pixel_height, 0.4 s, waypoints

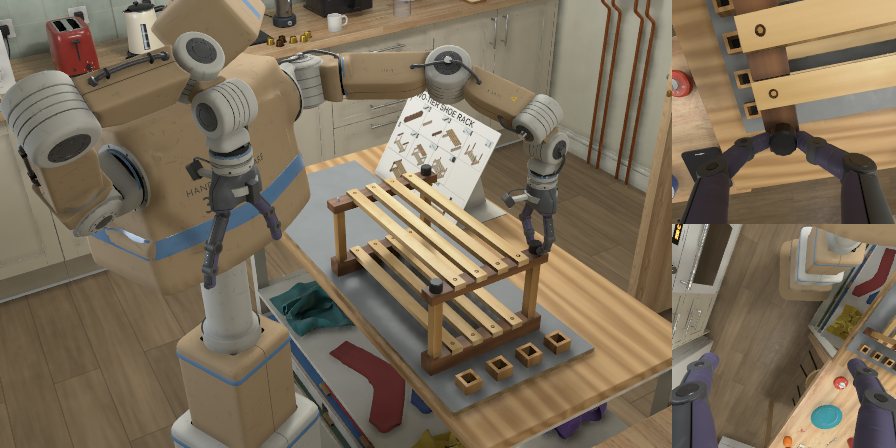R -168 635 943, 0 100 0, 59 0 81, 126, tips 0 -74 146, 0 74 147. L 381 919 1358, 0 100 0, -33 0 94, 20, tips 0 18 145, 0 -19 146. Base. Camera 1161, -3 53 85, 100 5 0

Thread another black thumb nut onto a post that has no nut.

R244253526i500500500 L535244241501600500485t500470484i500545470 B500500500
